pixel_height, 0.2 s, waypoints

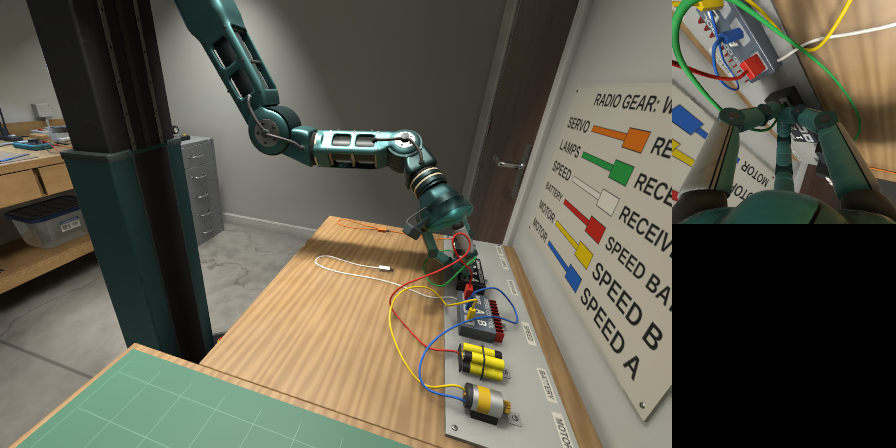R 250 299 483, 45 88 -17, -14 26 96, 2, tips 0 -13 152, 1 1 147, -11 6 152. Base. Camera 353, 2 42 91, 100 -5 0

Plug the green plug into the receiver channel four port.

R461265051500500500498t500514493i494496496m517490489 B500500500
